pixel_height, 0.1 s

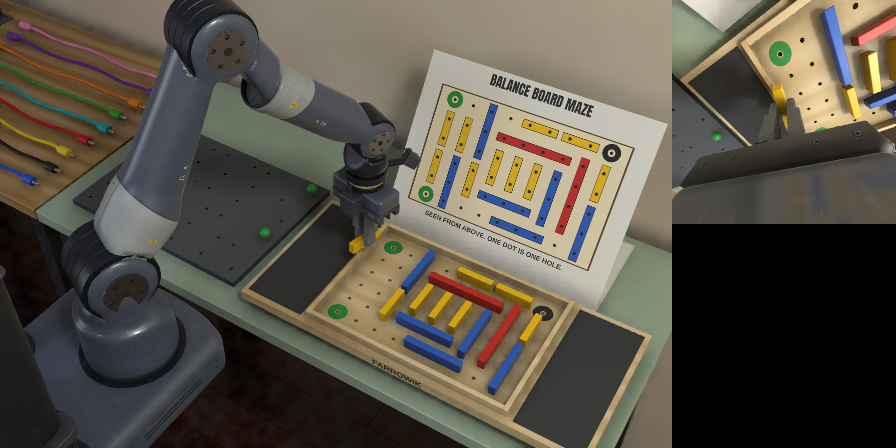R 28 1029 1075, -1 100 0, 69 1 -72, 11. Base. Camera 1130, -1 68 73, 100 2 0

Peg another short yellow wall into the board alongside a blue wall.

R385244098500485500489 B500500500
